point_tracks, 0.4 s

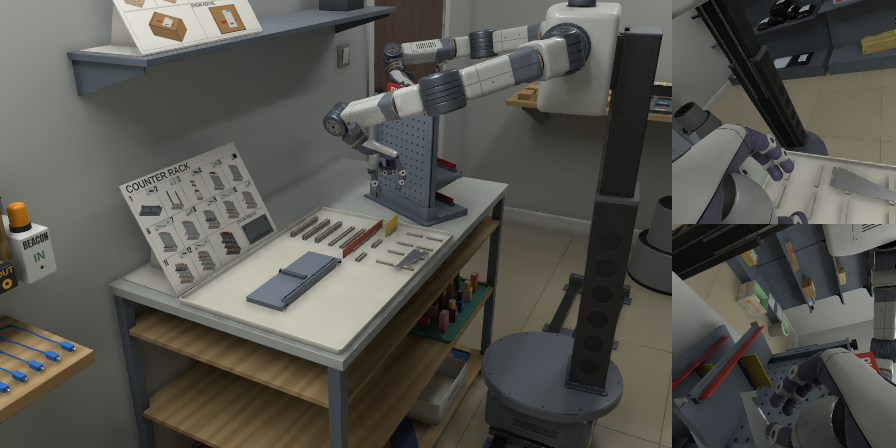R 213 -368 2124, -29 95 -6, 66 16 -74, 13, tips 15 33 125, 23 61 125, 6 61 125, -10 40 66, -22 39 60. L 141 -101 1736, 13 98 17, -98 15 -11, 39, tips 15 -20 124, 23 -74 125, 6 -74 126, -10 -40 66, -21 -39 60. Base. Camera 791, -2 -92 -40
0: (409.9, 76.9, 2.131)
1: (395.9, 111.1, 2.136)
2: (403.2, 111.3, 2.112)
3: (0.015, 0.033, 0.125)
4: (0.023, 0.061, 0.125)
5: (0.006, 0.061, 0.125)
6: (-0.010, 0.040, 0.066)
7: (-0.022, 0.039, 0.060)
10: (382.0, 141.0, 1.715)
11: (376.7, 187.1, 1.732)
12: (398.0, 183.8, 1.739)
13: (0.015, -0.020, 0.124)
14: (0.023, -0.074, 0.125)
15: (0.006, -0.074, 0.126)
16: (-0.010, -0.040, 0.066)
17: (-0.021, -0.039, 0.060)
base: (0.000, 0.000, 0.000)

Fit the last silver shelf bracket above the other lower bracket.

0: (409.9, 76.9, 2.132)
1: (395.9, 111.0, 2.136)
2: (403.1, 111.3, 2.112)
3: (0.015, 0.033, 0.124)
4: (0.023, 0.061, 0.126)
7: (-0.021, 0.039, 0.060)
10: (393.2, 168.3, 1.689)
11: (385.6, 212.9, 1.728)
12: (407.6, 211.6, 1.718)
15: (0.006, -0.073, 0.125)
17: (-0.021, -0.039, 0.059)
